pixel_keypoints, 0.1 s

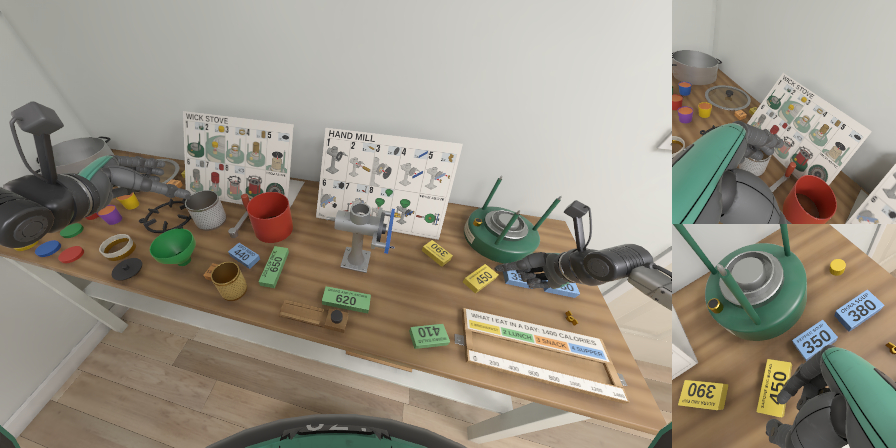R 408 107 631, -63 26 73, 77 8 64, 8, tips 15 30 124, 15 63 125, 6 43 73, -9 40 65, -21 39 58. L -303 -81 471, 58 -2 82, 71 51 -49, 96, tips 15 12 123, 21 -106 124, 4 -106 125, -13 -107 122, -28 -104 102. Base. Head 0 46. Camera 648, 0 -70 -72

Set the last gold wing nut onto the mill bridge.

R748558476681577487688576488t500499500i500501500m500500501r500500500l500500501 L242417501m500500500 B500500500
